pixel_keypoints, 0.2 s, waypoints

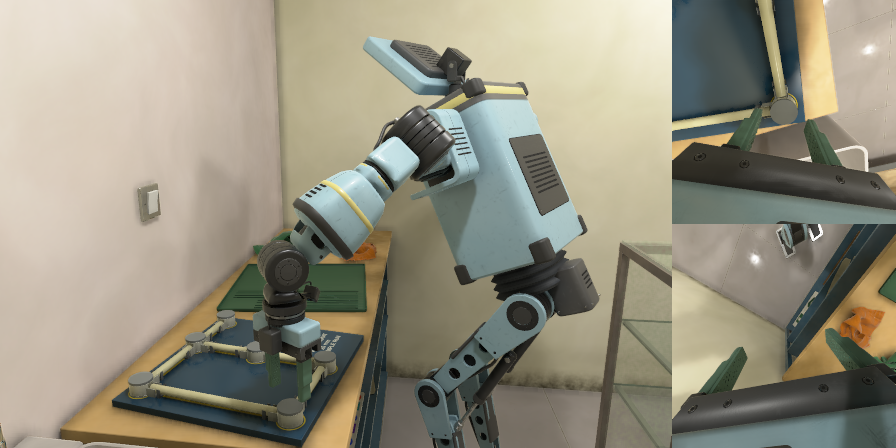R 363 -170 1750, 2 97 23, -82 15 -55, 110. L -78 268 800, 3 97 22, 76 13 -64, 60. Base. Camera 1249, -2 -97 -23

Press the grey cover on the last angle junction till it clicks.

R599379500 L451597495479715482432684508 B500500500
